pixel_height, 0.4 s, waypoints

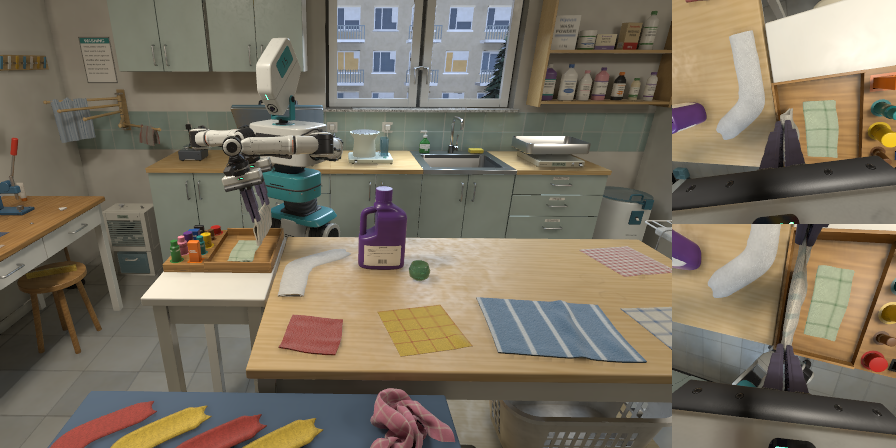R -276 508 1515, 23 97 0, -97 23 0, 4. L -280 508 1336, 24 97 -1, -97 24 0, 4. Base. Camera 681, 0 37 93, 100 0 0

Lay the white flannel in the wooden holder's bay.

R270211134500500486497 L261229134500500487499 B500500500
